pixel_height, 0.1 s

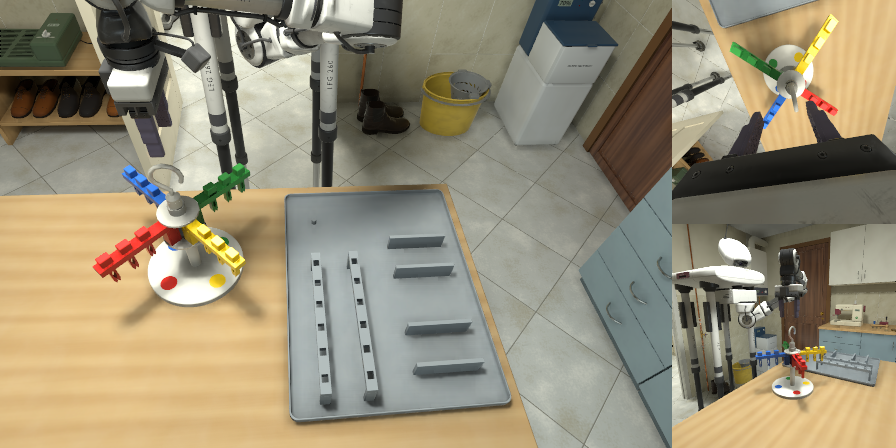R -241 430 511, 0 100 -1, 9 -1 -100, 60. Base. Camera 761, 4 78 63, 100 -5 0

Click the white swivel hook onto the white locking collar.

R172106347500500500501 B500500500
